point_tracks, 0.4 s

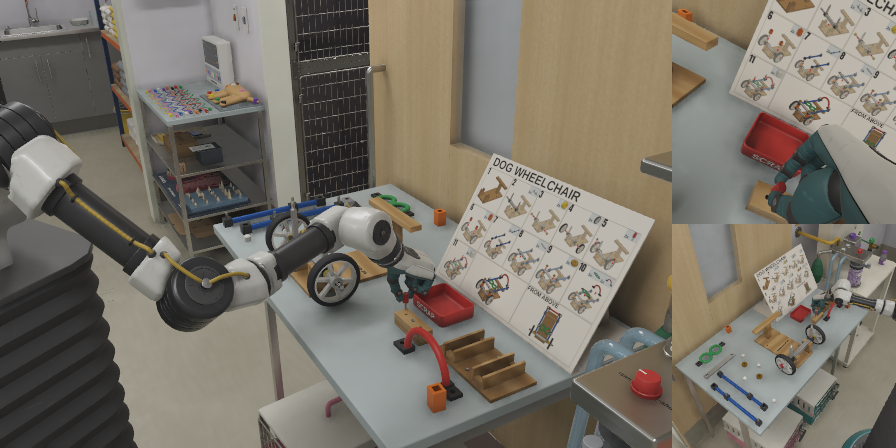R 138 137 1256, -3 81 59, 92 -21 33, 1, tips 15 34 124, 16 56 126, 6 44 65, -10 41 57, -21 41 52. Base. Camera 734, -5 -91 -42
0: (411.2, 244.7, 1.185)
1: (400.6, 294.4, 1.252)
2: (410.0, 291.8, 1.259)
3: (0.015, 0.034, 0.124)
4: (0.016, 0.056, 0.126)
5: (0.006, 0.044, 0.065)
6: (-0.010, 0.041, 0.057)
7: (-0.021, 0.041, 0.052)
base: (0.000, 0.000, 0.000)

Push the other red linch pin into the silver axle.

0: (398.6, 239.2, 1.193)
1: (389.3, 289.0, 1.259)
2: (398.3, 286.4, 1.266)
3: (0.017, 0.048, 0.120)
4: (0.018, 0.042, 0.120)
5: (0.006, 0.045, 0.062)
6: (-0.010, 0.042, 0.056)
7: (-0.021, 0.042, 0.051)
